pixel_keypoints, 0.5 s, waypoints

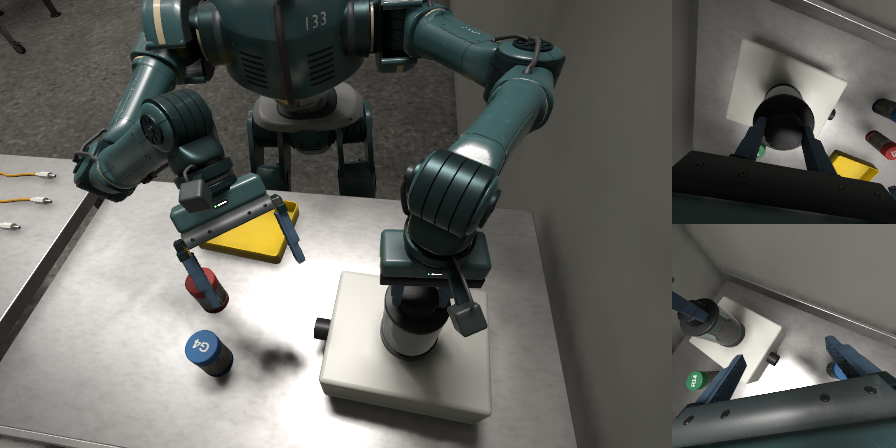R -104 66 487, 36 88 31, -86 44 -26, 110. L 109 94 487, 5 58 81, -100 -2 8, 48. Base. Camera 711, -6 -58 -81

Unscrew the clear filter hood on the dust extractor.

R378449500464539500373610500 L596532501574630469590576536 B500500500
